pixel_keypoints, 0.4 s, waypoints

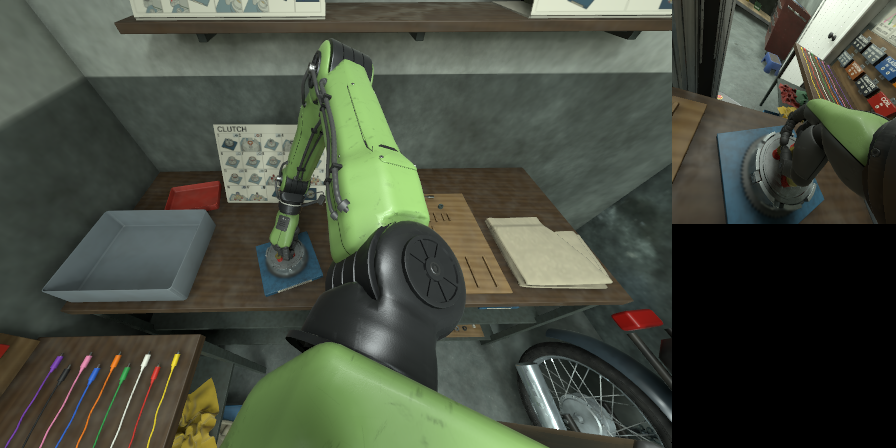R -137 85 695, 0 61 79, -39 73 -56, 0, tips 14 37 107, 22 55 108, 6 44 69, -10 41 63. Base. Head -66 52. Camera 694, 0 -61 -79

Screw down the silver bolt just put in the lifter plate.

R448504502457535501454543501t504502498i497499498m500500499r500500500 B500500500
